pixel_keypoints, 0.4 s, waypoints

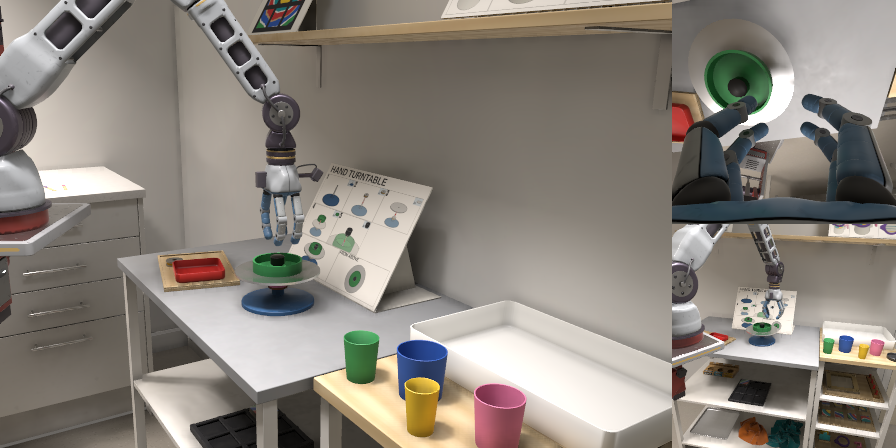R -113 22 1359, -1 97 23, 43 21 -88, 49, tips 18 -37 147, 18 28 147, -18 28 147, -18 -28 147. Base. Camera 523, 1 -97 -24

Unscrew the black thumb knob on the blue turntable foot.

R441444541446521533436528547t500510499i500492498m500492498r500508498 B500500500
